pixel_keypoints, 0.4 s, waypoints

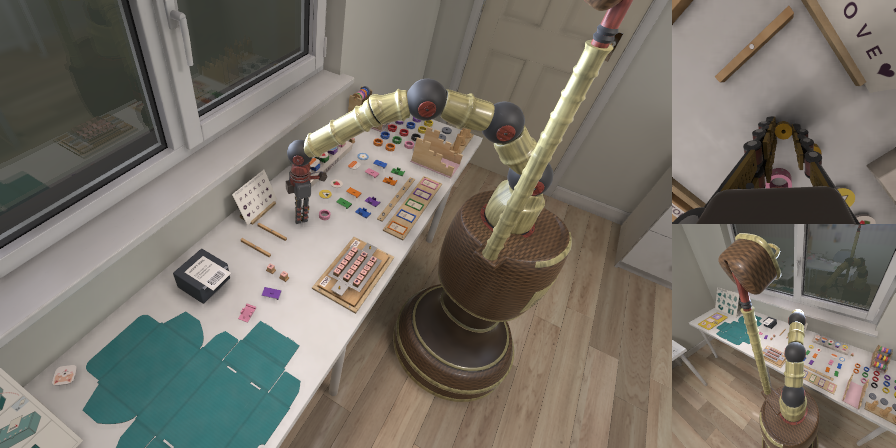R -131 -33 1497, -7 69 72, -37 -69 63, 23. Base. Camera 1085, 7 -69 -72

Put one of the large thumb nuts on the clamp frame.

R466437477468480481464472476 B500500500
